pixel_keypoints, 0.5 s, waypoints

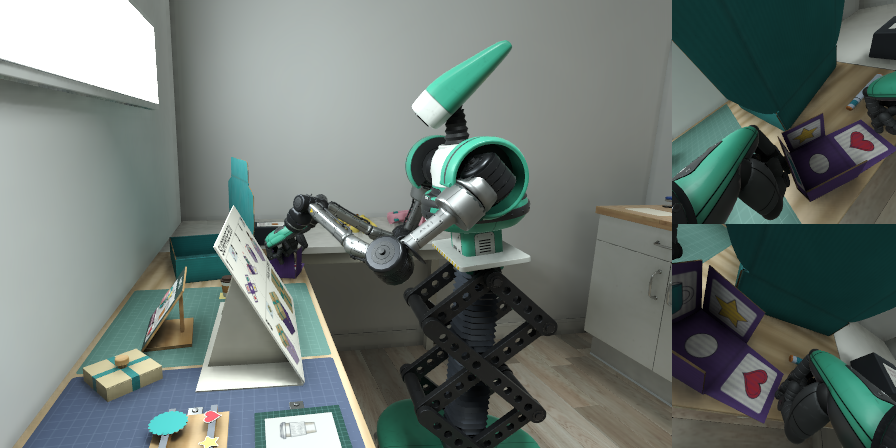R -149 124 1564, 4 98 19, -99 2 12, 0, tips 21 44 80, 17 46 124, 6 44 74, -10 40 66, -22 38 59. L -166 114 1369, 8 90 44, 99 -2 -15, 0, tips 21 -44 81, 17 -50 125, 6 -44 74, -10 -40 66, -22 -38 60. Base. Camera 454, 2 -98 -20

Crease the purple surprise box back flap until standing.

R455502500460552499454552499t500501500i499506502m500500500r500500500l500500501 L439521500450564517444564517t500500500i500503499m500500500r500500500l500500500 B500500500
